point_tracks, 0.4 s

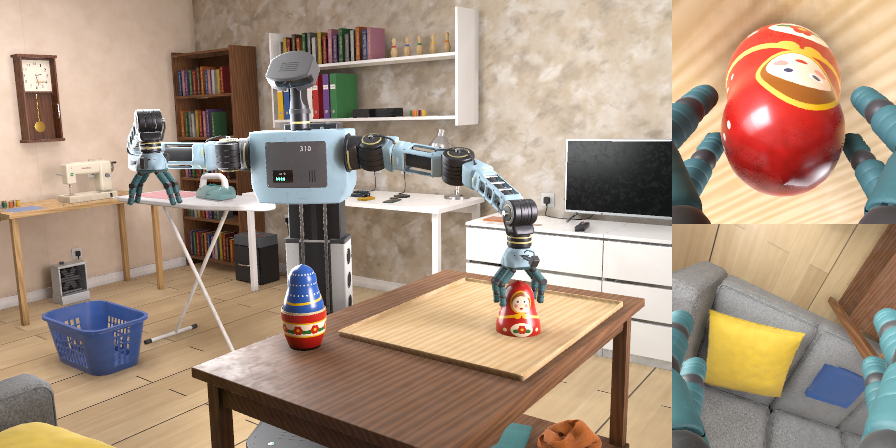R -515 -69 1897, 3 98 17, 97 1 -24, 112, tips 19 -66 131, 19 66 131, -19 66 131, -19 -66 131. L 466 188 1703, 3 99 17, -98 6 -18, 84, tips 19 51 131, 19 -50 131, -19 -50 131, -19 50 131. Base. Camera 1339, -3 -99 -17
0: (150.3, 156.5, 1.877)
1: (132.9, 198.8, 1.913)
2: (174.9, 198.7, 1.881)
3: (0.019, -0.066, 0.131)
4: (0.019, 0.066, 0.131)
5: (-0.019, 0.066, 0.131)
6: (-0.019, -0.066, 0.131)
10: (518.1, 250.8, 1.683)
11: (498.2, 298.4, 1.694)
12: (536.3, 295.1, 1.713)
13: (0.019, 0.051, 0.131)
14: (0.019, -0.050, 0.131)
15: (-0.019, -0.050, 0.131)
16: (-0.019, 0.050, 0.131)
base: (0.000, 0.000, 0.000)

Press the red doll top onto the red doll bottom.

0: (150.3, 156.5, 1.876)
1: (132.9, 198.8, 1.913)
2: (174.9, 198.8, 1.881)
10: (518.0, 250.8, 1.683)
11: (500.6, 298.3, 1.695)
12: (534.0, 295.3, 1.712)
13: (0.019, 0.042, 0.131)
14: (0.019, -0.044, 0.131)
15: (-0.019, -0.043, 0.131)
16: (-0.019, 0.044, 0.131)
